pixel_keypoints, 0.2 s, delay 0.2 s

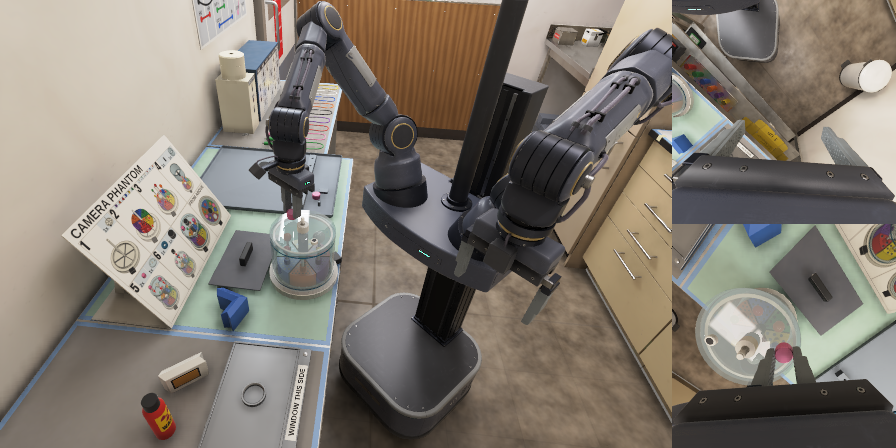R -108 -35 951, -4 77 63, -73 -46 51, 25. L 245 103 600, -4 77 63, 64 50 -58, 110. Base. Camera 758, 4 -77 -63

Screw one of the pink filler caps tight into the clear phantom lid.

R454416501456482505456475497 L681510500694638500621562500 B500500500
